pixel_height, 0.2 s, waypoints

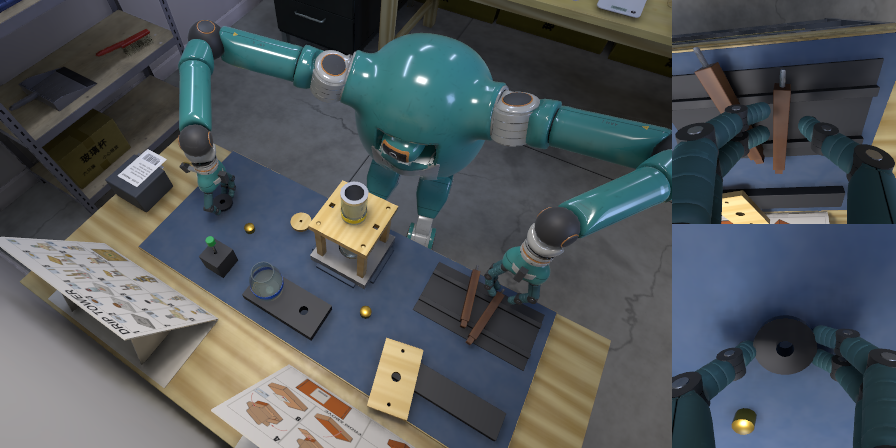R -336 911 650, -1 100 -1, 29 1 96, 47, tips 0 -32 145, 12 32 146, -12 31 147. L 351 865 355, -11 98 -13, 77 0 -64, 24, tips 0 21 146, 12 -20 147, -12 -20 147. Base. Camera 943, -2 85 53, 100 3 0

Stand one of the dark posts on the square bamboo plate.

R222198046500500500485t500512497i500491498m500491498 L503292078500500500501t500500500i500500500m500500500 B500500500
